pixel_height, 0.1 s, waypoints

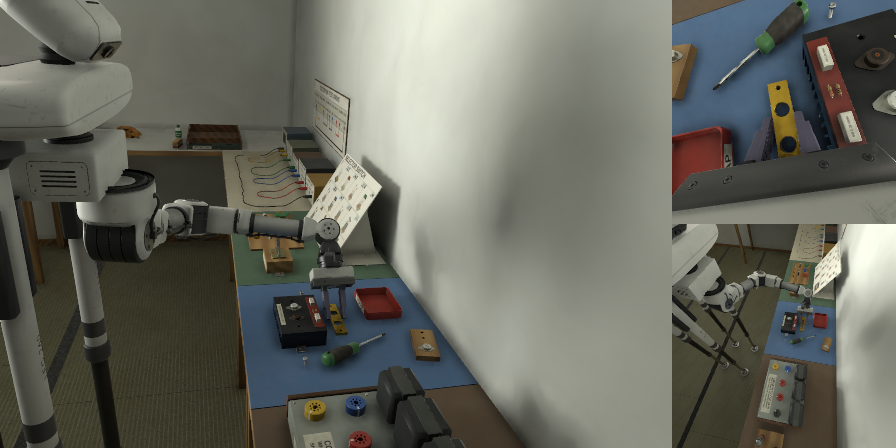R 46 692 1117, 16 76 -63, -97 1 -23, 29. Base. Camera 709, 2 37 93, 100 -7 0

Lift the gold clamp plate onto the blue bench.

R335314017500500499515 B500500500
